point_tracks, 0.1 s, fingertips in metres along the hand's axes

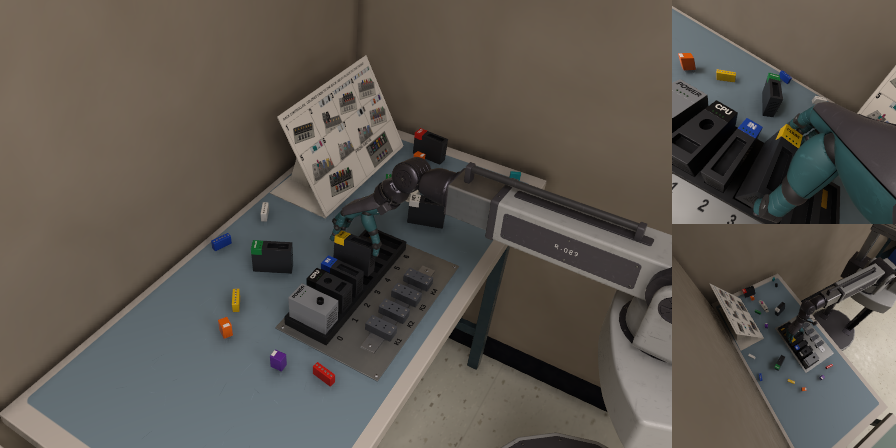R 42 44 1528, -8 88 46, -85 -30 42, 93, tips 14 -9 122, 21 101 120, 3 96 123, -12 94 119, -28 93 102. Base. Camera 1142, 1 -76 -65
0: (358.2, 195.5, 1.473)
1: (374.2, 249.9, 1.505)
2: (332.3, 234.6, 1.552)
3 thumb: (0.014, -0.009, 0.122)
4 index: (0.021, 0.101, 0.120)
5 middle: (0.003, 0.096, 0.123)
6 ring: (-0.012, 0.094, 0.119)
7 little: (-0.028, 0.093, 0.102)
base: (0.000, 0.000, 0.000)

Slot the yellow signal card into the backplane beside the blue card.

0: (358.3, 196.6, 1.475)
1: (371.5, 249.9, 1.509)
2: (335.2, 236.6, 1.551)
3 thumb: (0.017, 0.038, 0.120)
4 index: (0.020, 0.080, 0.124)
5 middle: (0.004, 0.080, 0.123)
7 little: (-0.028, 0.094, 0.102)
